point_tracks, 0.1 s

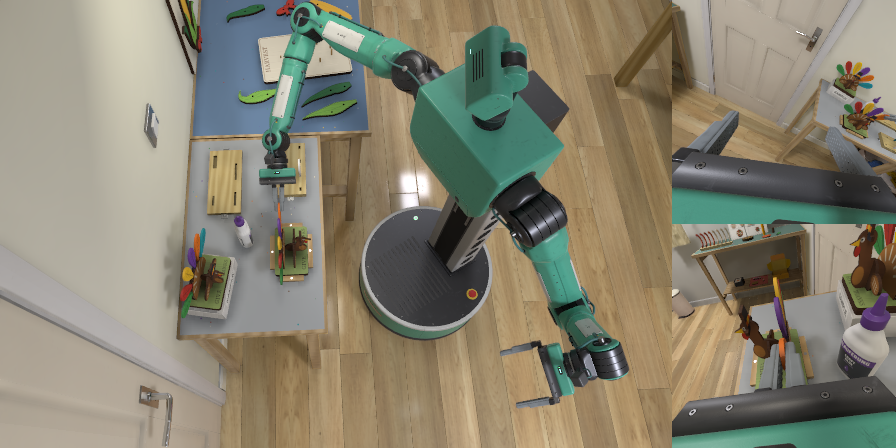R -178 -52 1737, 4 100 1, -100 4 -2, 5. L 414 360 1298, -88 30 35, -25 -95 19, 110. Base. Camera 1734, 1 -39 -92
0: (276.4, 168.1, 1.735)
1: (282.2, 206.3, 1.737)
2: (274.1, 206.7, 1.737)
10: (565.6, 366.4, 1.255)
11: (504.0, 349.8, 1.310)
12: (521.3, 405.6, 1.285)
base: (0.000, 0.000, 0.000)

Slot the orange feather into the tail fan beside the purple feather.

0: (276.5, 169.7, 1.737)
1: (281.5, 207.9, 1.739)
2: (275.0, 208.2, 1.739)
10: (565.6, 366.3, 1.256)
11: (504.0, 349.7, 1.310)
12: (521.4, 405.5, 1.285)
